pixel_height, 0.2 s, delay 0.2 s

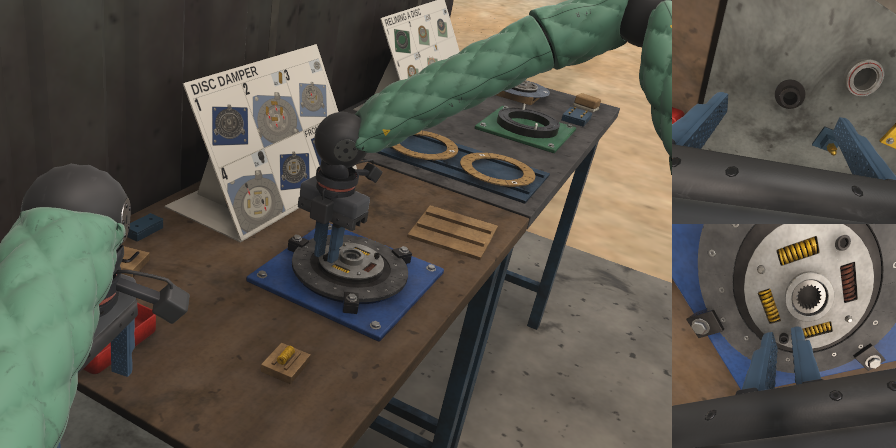R 64 652 1076, 0 100 0, 83 0 -56, 17. L -182 531 550, 0 100 0, -32 0 -95, 110. Camera 707, 6 48 87, 99 -12 0

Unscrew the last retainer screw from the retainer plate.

R326251056500533500500 L087398176
